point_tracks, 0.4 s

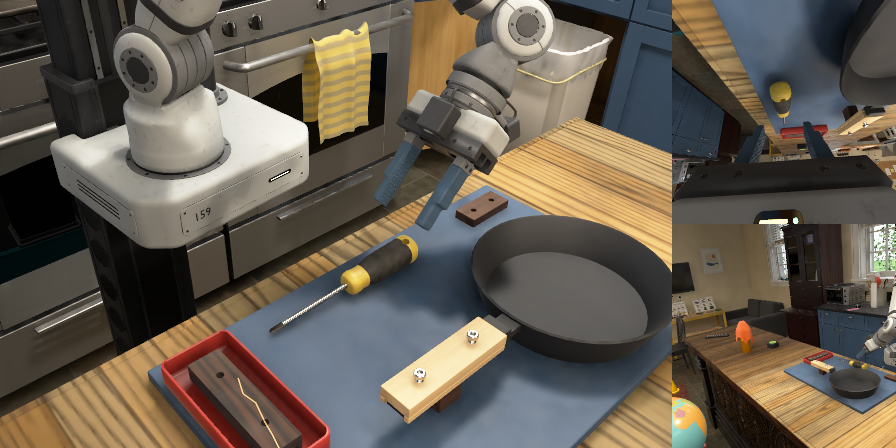R 77 -21 740, -53 85 3, 66 43 -62, 54. Camera 508, 0 -81 -58
0: (462.8, 111.6, 0.737)
1: (380.9, 190.8, 0.763)
2: (429.5, 218.6, 0.717)

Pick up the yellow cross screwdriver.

0: (461.0, 112.6, 0.741)
1: (379.6, 191.0, 0.768)
2: (427.5, 219.0, 0.722)
